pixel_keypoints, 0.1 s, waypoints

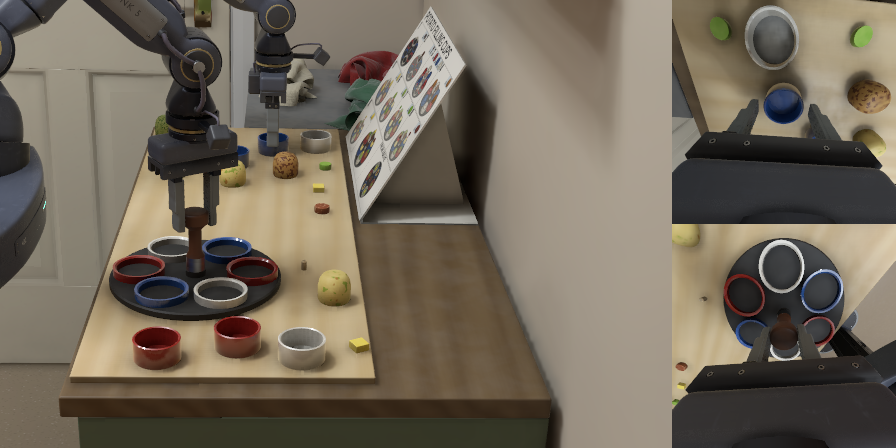R -192 -7 1469, -3 92 39, -83 19 -53, 36. L -116 -168 1998, -3 92 39, 4 40 -92, 72. Base. Camera 682, 3 -92 -39

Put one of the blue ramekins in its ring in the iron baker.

R357366500377490492341491508 L437274502436380501437356501 B500501501
